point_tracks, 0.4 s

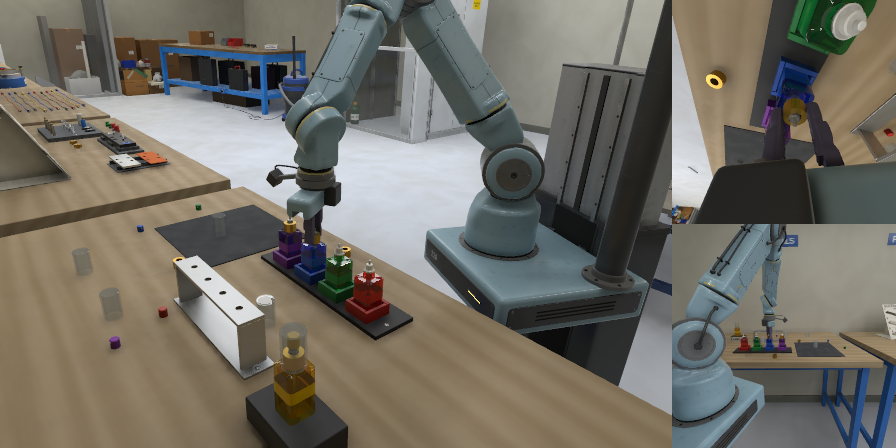R -37 13 861, -2 92 40, -34 37 -86, 23. Base. Camera 448, 2 -92 -40
0: (314.7, 166.5, 0.813)
1: (318.9, 225.5, 0.880)
2: (310.0, 234.4, 0.843)
base: (0.000, 0.000, 0.000)

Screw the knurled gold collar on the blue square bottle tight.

0: (314.8, 166.8, 0.812)
1: (318.2, 226.4, 0.876)
2: (310.9, 233.9, 0.845)
